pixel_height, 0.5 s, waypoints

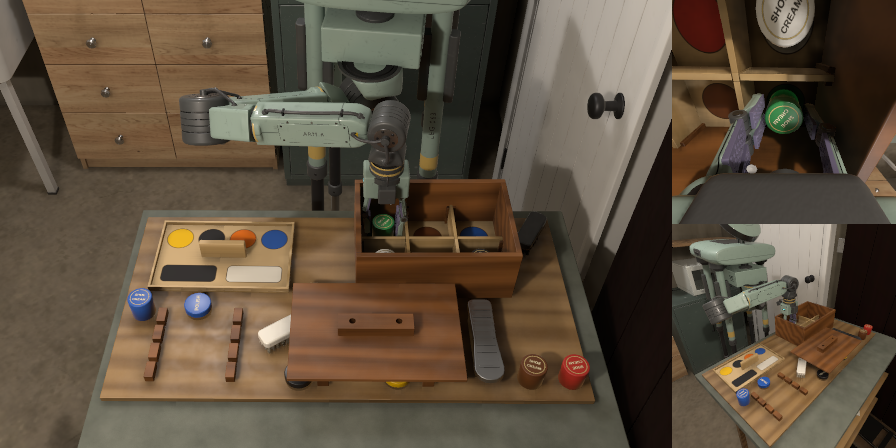R 86 1035 990, 0 100 0, -100 0 0, 49. Base. Camera 1097, -1 72 69, 100 1 0

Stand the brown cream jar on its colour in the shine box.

R384205111500500500500
